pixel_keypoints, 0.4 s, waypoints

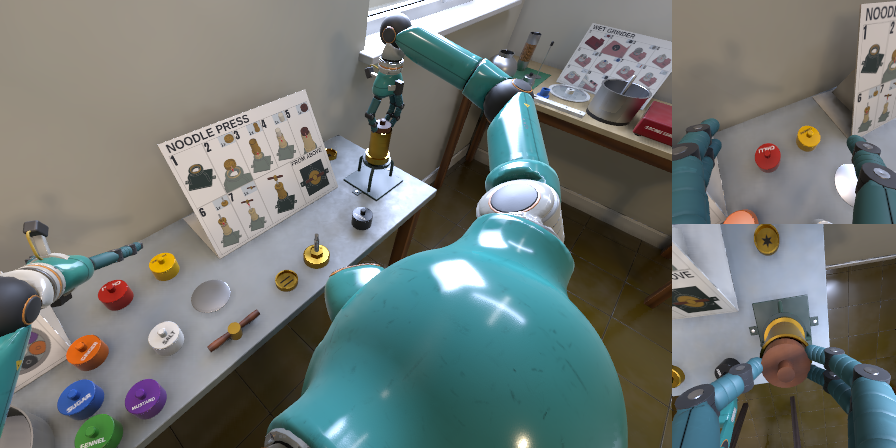R 128 -281 931, -3 68 74, 76 -46 46, 41, tips 0 -29 145, 12 29 146, -12 29 146. L -440 57 596, -26 -16 95, 96 -18 23, 126, tips 0 75 145, 12 -74 147, -12 -74 147. Base. Camera 691, 5 -68 -73

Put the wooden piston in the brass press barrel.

R551286500532357491556341508t500479501i500517501m500517501 L218577500
